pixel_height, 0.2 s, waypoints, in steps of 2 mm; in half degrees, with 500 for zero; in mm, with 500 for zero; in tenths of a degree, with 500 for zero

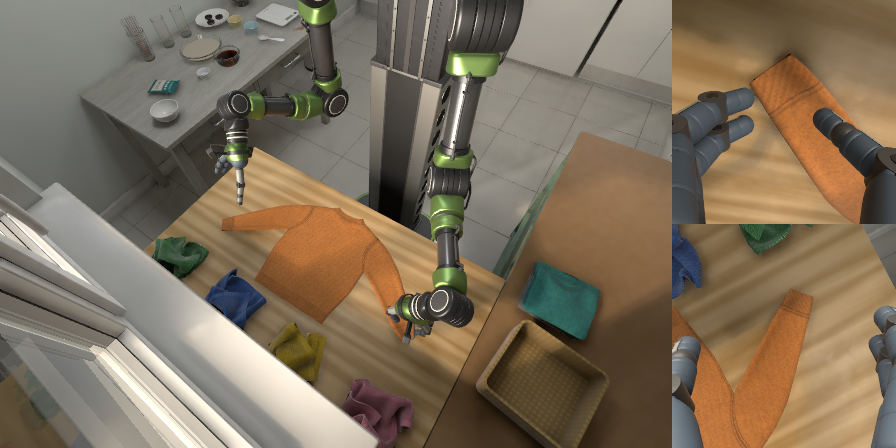R -384 826 673, -42 87 -27, -54 0 84, 126, tips 0 -75 146, 12 74 147, -12 74 147. L 133 980 275, 0 100 0, -91 0 40, 45, tips 0 31 145, 12 -30 146, -12 -30 146. Base. Camera 1833, -6 85 53, 100 7 0

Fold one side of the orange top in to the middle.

R229183504 L406323424500500499497t500498500i500501500m500501500 B500500500
